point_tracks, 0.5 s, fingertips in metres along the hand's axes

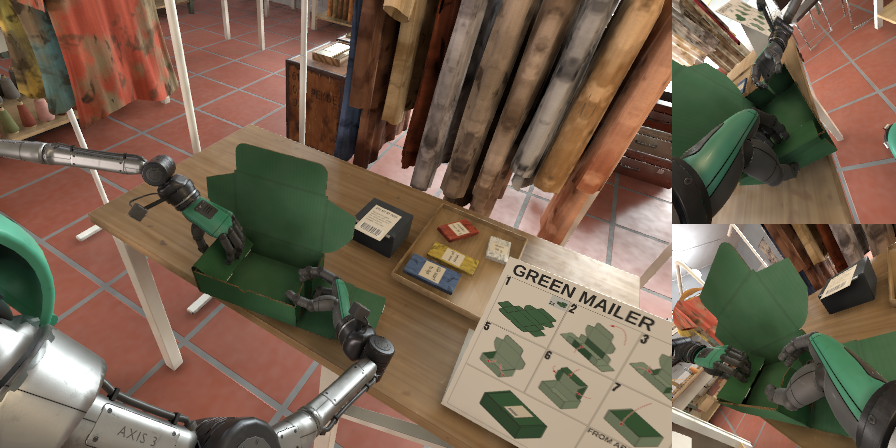R -77 129 813, -93 -15 35, 36 -63 69, 43, tips 23 18 124, 24 78 125, 7 74 125, -10 41 65, -21 39 58. L -261 71 878, -2 76 65, -95 -21 22, 39, tips 17 -19 124, 21 -72 125, 4 -74 124, -12 -72 121, -27 -71 109. Base. Camera 714, 7 -75 -66
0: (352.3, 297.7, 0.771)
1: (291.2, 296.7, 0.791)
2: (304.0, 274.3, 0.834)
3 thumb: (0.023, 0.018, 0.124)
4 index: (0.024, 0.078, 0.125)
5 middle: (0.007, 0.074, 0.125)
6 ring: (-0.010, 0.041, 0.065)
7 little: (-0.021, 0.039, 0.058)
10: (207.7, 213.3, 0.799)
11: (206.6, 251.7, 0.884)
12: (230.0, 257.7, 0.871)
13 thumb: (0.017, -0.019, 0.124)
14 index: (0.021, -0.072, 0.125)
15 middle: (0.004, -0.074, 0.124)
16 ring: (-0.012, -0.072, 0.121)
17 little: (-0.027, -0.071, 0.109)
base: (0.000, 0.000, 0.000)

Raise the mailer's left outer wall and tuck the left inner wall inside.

0: (352.2, 299.8, 0.777)
1: (291.0, 299.3, 0.795)
2: (304.6, 275.6, 0.842)
3 thumb: (0.015, 0.016, 0.124)
4 index: (0.023, 0.077, 0.125)
5 middle: (0.006, 0.077, 0.125)
7 little: (-0.021, 0.039, 0.059)
10: (211.8, 220.0, 0.815)
11: (208.2, 255.5, 0.899)
12: (224.1, 261.5, 0.892)
13 thumb: (0.016, -0.027, 0.123)
14 index: (0.021, -0.070, 0.125)
15 middle: (0.004, -0.072, 0.125)
17 little: (-0.027, -0.072, 0.109)
